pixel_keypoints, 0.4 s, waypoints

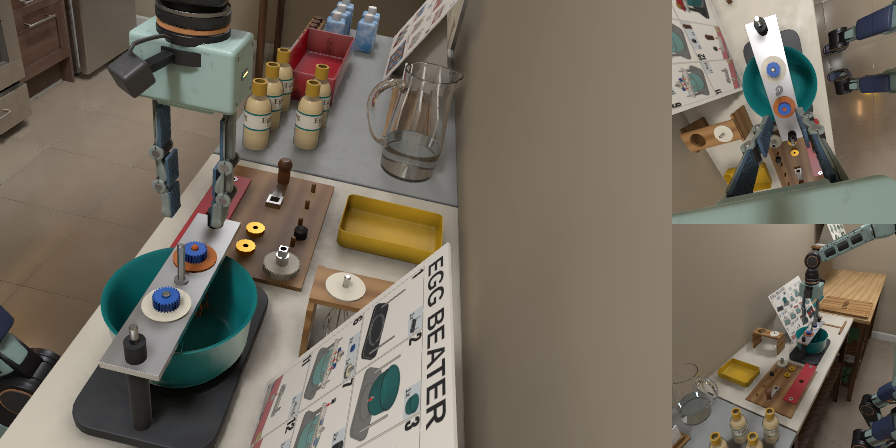R -152 -25 589, -15 79 59, -98 -21 5, 42. Base. Camera 1380, 15 -79 -59

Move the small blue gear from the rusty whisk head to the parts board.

R359338524387496521333478521 B500500500
